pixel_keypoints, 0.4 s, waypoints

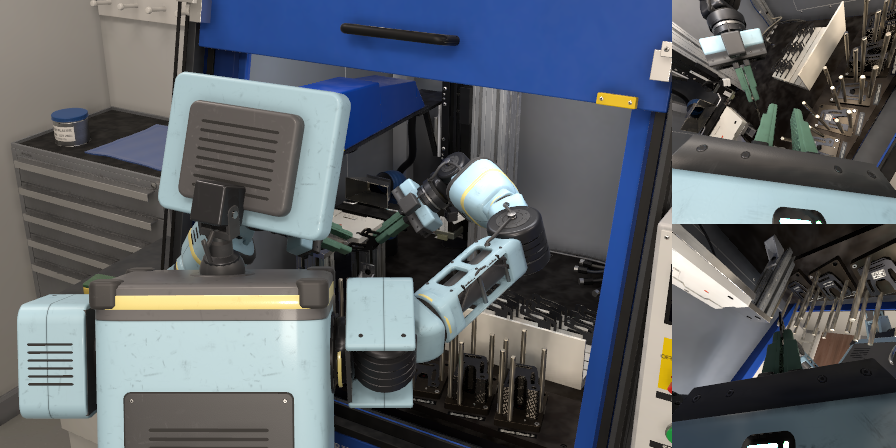R 93 25 1998, -75 59 28, 43 77 -47, 2. L 17 35 1879, 76 33 56, -8 90 -43, 21. Base. Camera 1083, -2 -91 -41

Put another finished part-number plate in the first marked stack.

R569471497520517486524526489 L454484505502530502503503503 B500500500
